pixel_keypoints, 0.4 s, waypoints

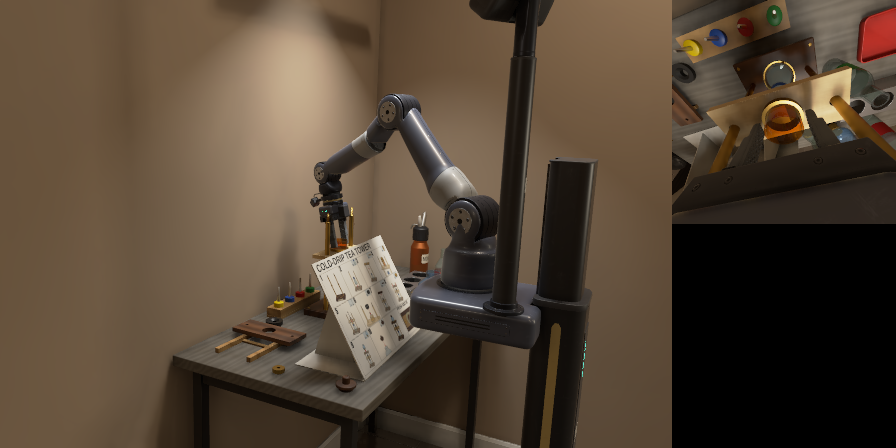R 11 57 1851, 17 98 7, 48 -14 86, 62. Base. Camera 614, 3 -98 -18

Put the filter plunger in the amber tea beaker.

R497436497495495498508489498 B500500500
